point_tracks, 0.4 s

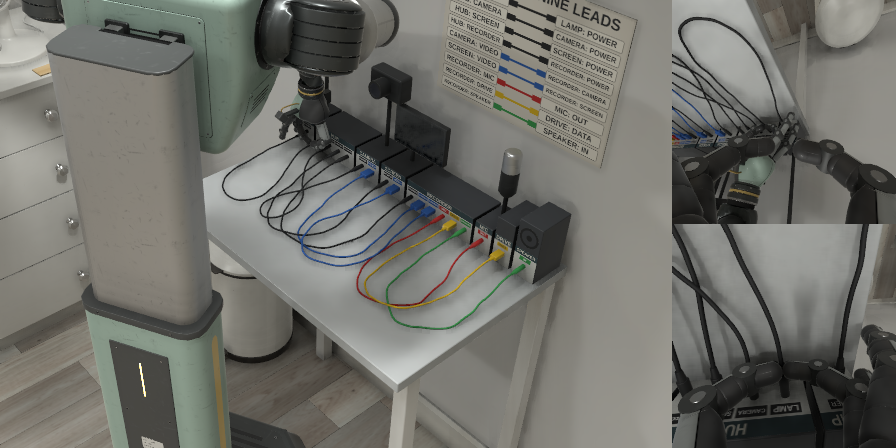R -60 -188 2090, -2 75 67, -68 -50 54, 0, tips 0 -11 130, 23 78 145, 0 7 132, -23 77 145. L -263 -287 1999, 49 63 60, -29 -53 80, 15, tips 0 17 129, 23 -102 129, 0 -15 131, -23 -103 129. Base. Camera 1156, 2 -79 -61
0: (310.0, 101.9, 2.010)
1: (312.6, 146.0, 2.084)
2: (307.1, 142.2, 2.095)
3: (0.000, -0.011, 0.130)
4: (0.023, 0.078, 0.145)
5: (0.000, 0.007, 0.132)
6: (-0.023, 0.077, 0.145)
10: (188.2, 57.5, 1.927)
11: (218.0, 93.6, 2.013)
12: (220.9, 99.9, 1.985)
13: (0.000, 0.017, 0.129)
14: (0.023, -0.102, 0.129)
15: (0.000, -0.015, 0.131)
16: (-0.023, -0.103, 0.129)
base: (0.000, 0.000, 0.000)

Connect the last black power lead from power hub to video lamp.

0: (309.4, 101.7, 2.009)
1: (314.2, 147.3, 2.080)
2: (304.5, 140.6, 2.099)
3: (0.000, -0.017, 0.129)
4: (0.023, 0.101, 0.130)
5: (0.000, 0.016, 0.131)
6: (-0.023, 0.099, 0.132)
10: (188.1, 57.5, 1.927)
11: (218.0, 93.5, 2.013)
12: (220.9, 99.9, 1.985)
14: (0.023, -0.103, 0.129)
16: (-0.023, -0.103, 0.130)
